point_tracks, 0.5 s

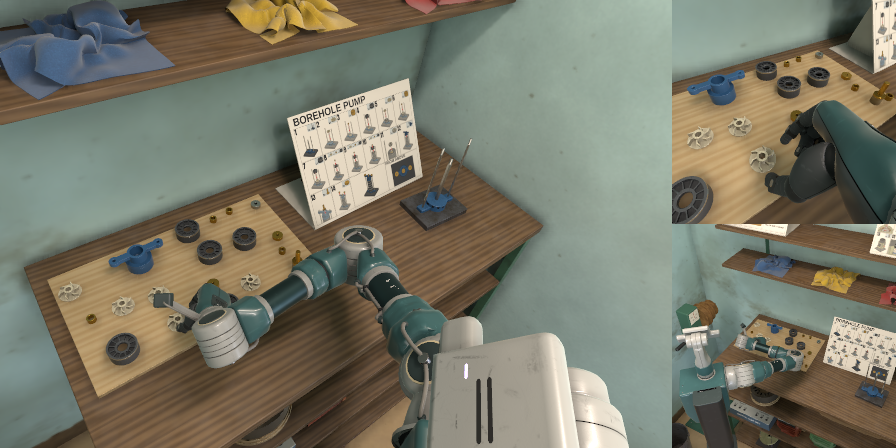R -294 181 890, -64 44 63, 21 -70 69, 24, tips 15 20 125, 15 75 126, 6 44 75, -10 40 66, -21 39 59. Base. Camera 886, 12 -68 -72
0: (215.4, 293.6, 0.814)
1: (182.0, 323.5, 0.875)
2: (191.8, 304.8, 0.905)
3: (0.015, 0.020, 0.125)
4: (0.015, 0.075, 0.126)
5: (0.006, 0.044, 0.075)
6: (-0.010, 0.040, 0.066)
7: (-0.021, 0.039, 0.059)
base: (0.000, 0.000, 0.000)

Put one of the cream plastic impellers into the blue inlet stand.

0: (210.3, 310.7, 0.825)
1: (175.9, 326.4, 0.896)
2: (190.7, 310.0, 0.925)
5: (0.006, 0.044, 0.074)
6: (-0.010, 0.041, 0.066)
